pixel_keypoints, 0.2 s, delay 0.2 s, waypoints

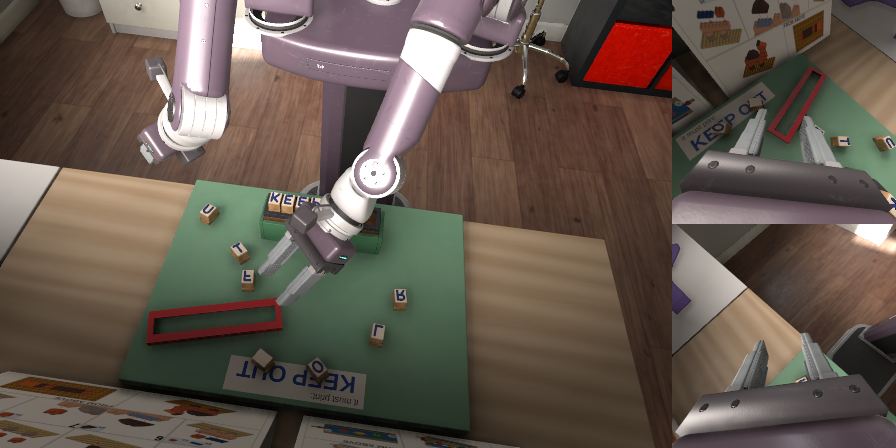R -284 -129 796, -50 5 86, 70 -56 44, 48. L -85 87 714, -64 70 31, -53 -70 48, 48. Base. Camera 765, 5 -59 -81

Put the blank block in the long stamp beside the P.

R345358500311397500346368500 L468551487410628467442674476 B500500500
